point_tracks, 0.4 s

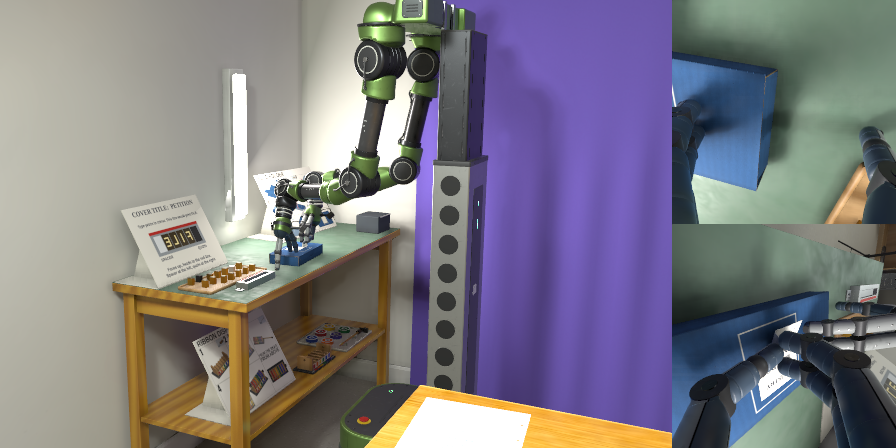R -114 58 2628, -25 81 -54, -24 -59 -77, 0, tips 0 -9 146, 12 4 146, -12 1 143. L -178 117 2501, 5 93 37, -31 36 -88, 126, tips 0 75 146, 12 -76 146, -12 -76 146. Base. Camera 618, 1 -98 -19
0: (312.6, 212.8, 2.693)
1: (304.8, 240.3, 2.636)
2: (303.3, 237.2, 2.621)
3: (0.000, -0.009, 0.146)
4: (0.012, 0.004, 0.146)
5: (-0.012, 0.001, 0.143)
10: (281.8, 224.6, 2.457)
11: (276.3, 265.0, 2.437)
12: (291.9, 248.2, 2.565)
13: (0.000, 0.075, 0.146)
14: (0.012, -0.076, 0.146)
15: (-0.012, -0.076, 0.146)
base: (0.000, 0.000, 0.000)

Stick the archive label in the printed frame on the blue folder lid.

0: (312.5, 211.7, 2.697)
1: (304.3, 238.7, 2.638)
2: (302.9, 235.5, 2.622)
3: (0.000, 0.006, 0.139)
4: (0.012, -0.004, 0.142)
5: (-0.012, -0.001, 0.143)
10: (282.9, 226.9, 2.462)
11: (277.2, 266.5, 2.437)
12: (292.1, 252.4, 2.562)
13: (0.000, 0.074, 0.146)
14: (0.012, -0.059, 0.151)
15: (-0.012, -0.062, 0.150)
